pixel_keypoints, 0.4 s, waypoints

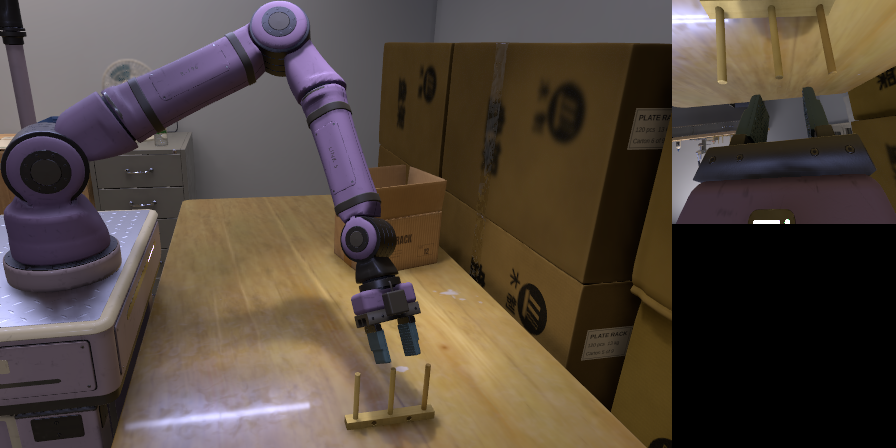R 98 206 800, 23 95 -21, 91 -13 40, 44. Camera 605, 2 -94 -34

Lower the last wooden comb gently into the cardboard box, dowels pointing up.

R541601508544715511572704505
